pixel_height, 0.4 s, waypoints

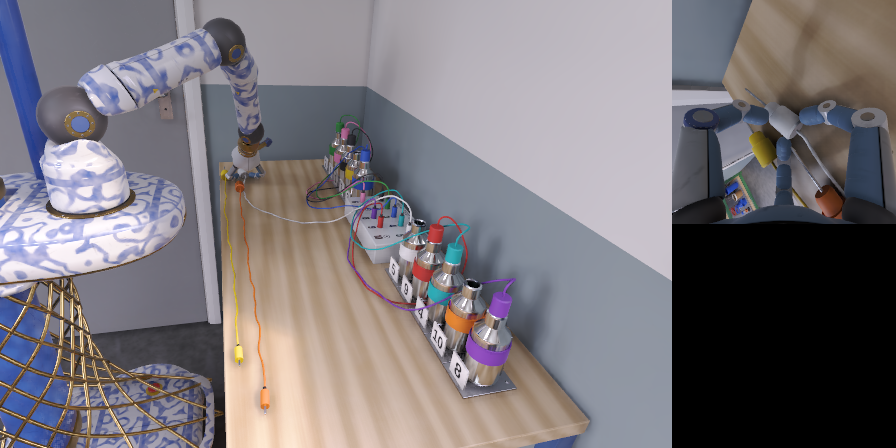R -284 541 1355, -24 75 61, 27 66 -71, 38, tips 0 -27 132, 23 14 132, -23 13 133. Base. Camera 559, 3 47 88, 100 -6 0

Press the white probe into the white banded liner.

R242173009500500500500t500500500i500500500m500500500 B500500500
